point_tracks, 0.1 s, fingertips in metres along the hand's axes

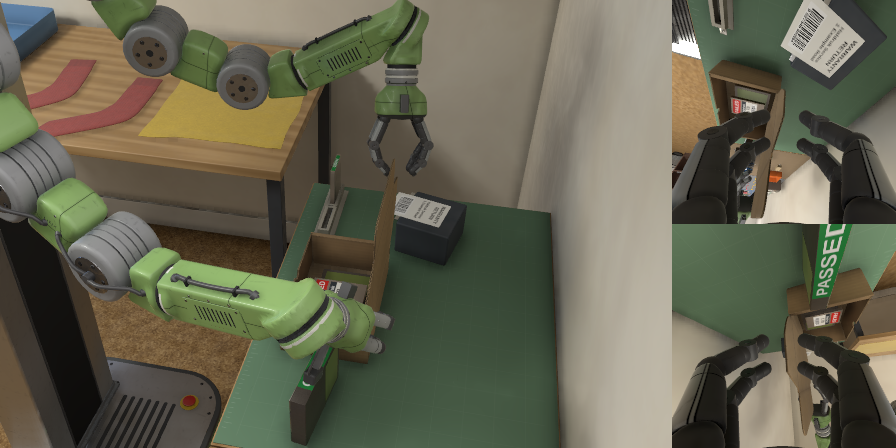R 36 146 1092, 30 14 94, -88 -33 33, 31, tips 18 -24 146, 18 23 147, -18 24 146, -18 -23 146. L 116 -105 1349, -1 97 24, 100 -1 7, 31, tips 18 24 146, 18 -23 146, -18 -24 146, -18 24 146. Base. Camera 978, 1 -78 -63
0: (334.9, 319.4, 0.979)
1: (374.3, 327.6, 1.084)
2: (343.8, 314.7, 1.101)
3 thumb: (0.018, -0.024, 0.146)
4 index: (0.018, 0.023, 0.147)
5 middle: (-0.018, 0.024, 0.146)
6 ring: (-0.018, -0.023, 0.146)
10: (399.8, 100.0, 1.320)
11: (411.5, 165.8, 1.351)
12: (383.9, 165.8, 1.347)
13 thumb: (0.018, 0.024, 0.146)
14 index: (0.018, -0.023, 0.146)
15 middle: (-0.018, -0.024, 0.146)
16 ring: (-0.018, 0.024, 0.146)
base: (0.000, 0.000, 0.000)

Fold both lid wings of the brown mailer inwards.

0: (339.3, 322.6, 0.982)
1: (377.8, 326.9, 1.088)
2: (346.1, 315.5, 1.104)
4 index: (0.018, 0.024, 0.146)
5 middle: (-0.018, 0.024, 0.147)
6 ring: (-0.018, -0.024, 0.146)
10: (399.7, 100.8, 1.319)
11: (411.3, 166.7, 1.350)
12: (383.5, 166.5, 1.348)
13 thumb: (0.018, 0.023, 0.146)
14 index: (0.018, -0.024, 0.146)
15 middle: (-0.018, -0.025, 0.146)
